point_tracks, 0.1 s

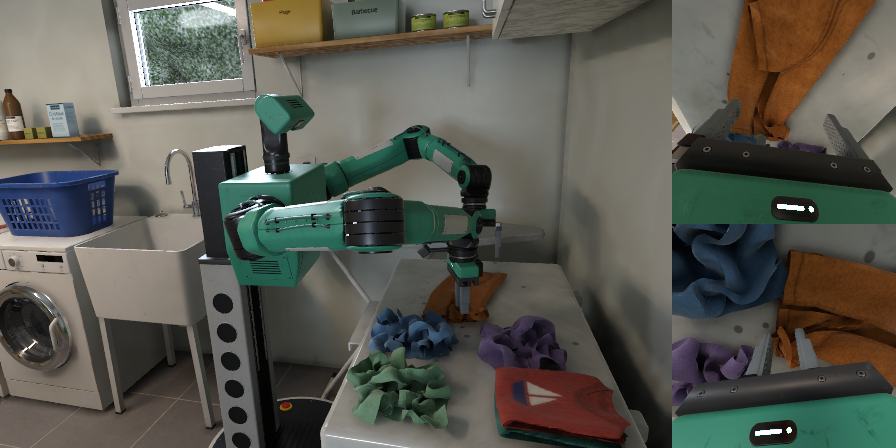R 310 199 1127, 7 96 26, -1 -26 96, 30. L 382 79 1272, 0 100 2, 95 1 -30, 110. Base. Camera 551, -6 -96 -26
0: (461.4, 258.0, 1.096)
1: (464.1, 308.6, 1.103)
2: (458.5, 299.8, 1.151)
10: (473.3, 208.3, 1.269)
11: (498.0, 252.3, 1.252)
12: (448.9, 251.1, 1.291)
base: (0.000, 0.000, 0.000)

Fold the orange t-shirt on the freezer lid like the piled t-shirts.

0: (461.2, 263.6, 1.099)
1: (463.9, 314.0, 1.106)
2: (458.4, 305.0, 1.154)
10: (473.3, 208.3, 1.269)
11: (498.0, 252.3, 1.251)
12: (449.0, 251.1, 1.291)
